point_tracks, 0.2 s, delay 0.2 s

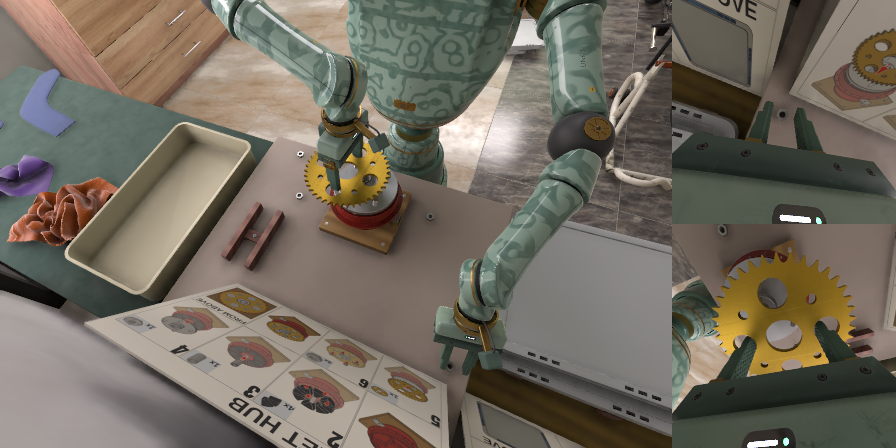R 22 -115 698, 9 49 87, -51 77 -39, 82. L 227 268 643, -5 84 54, -96 -18 20, 31. Base. Camera 755, -9 -49 -87
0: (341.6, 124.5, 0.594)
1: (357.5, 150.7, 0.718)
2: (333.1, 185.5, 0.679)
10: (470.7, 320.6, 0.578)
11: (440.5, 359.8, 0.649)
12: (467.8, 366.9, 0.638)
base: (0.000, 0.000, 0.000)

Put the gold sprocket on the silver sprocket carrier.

0: (363.3, 124.4, 0.608)
1: (372.4, 150.9, 0.731)
2: (355.7, 183.1, 0.693)
10: (470.7, 320.6, 0.578)
11: (440.5, 359.9, 0.649)
12: (467.8, 366.9, 0.638)
